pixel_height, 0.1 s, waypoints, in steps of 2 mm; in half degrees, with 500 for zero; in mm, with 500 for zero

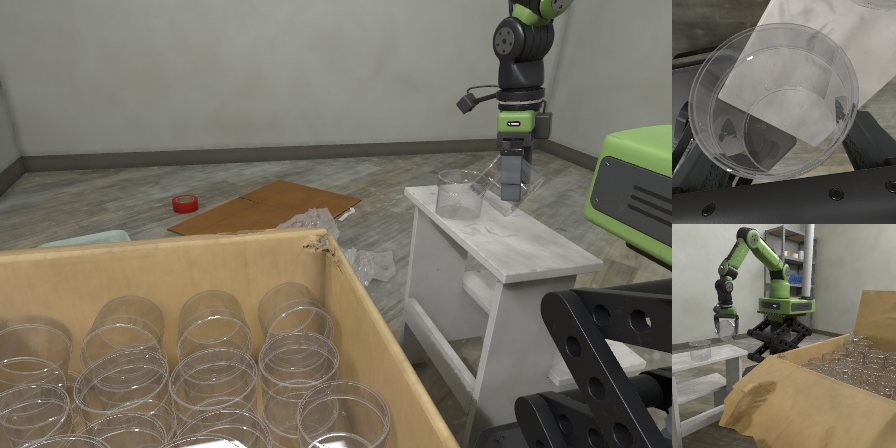R 305 246 715, 13 99 -7, 49 0 87, 87. Camera 859, 1 42 91, 100 -3 0

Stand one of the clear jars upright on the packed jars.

R520182309514501524491
